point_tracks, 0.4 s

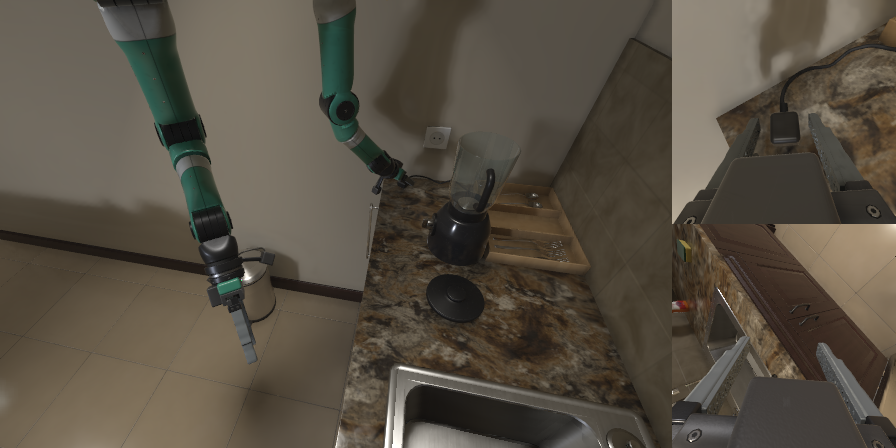R -163 235 611, 29 96 5, -28 3 96, 80. L 253 -166 1196, 51 11 86, 75 44 -50, 58. Base. Camera 922, -1 -74 -68
0: (230.5, 286.6, 0.605)
1: (250.0, 355.7, 0.563)
2: (249.1, 337.8, 0.659)
10: (391.4, 170.5, 1.093)
11: (411.9, 182.5, 1.176)
12: (394.1, 174.7, 1.215)
base: (0.000, 0.000, 0.000)

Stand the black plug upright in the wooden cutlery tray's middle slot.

0: (230.4, 286.6, 0.605)
1: (250.0, 355.7, 0.563)
2: (249.0, 337.8, 0.659)
10: (391.7, 170.6, 1.093)
11: (405.2, 179.8, 1.191)
12: (400.7, 177.8, 1.201)
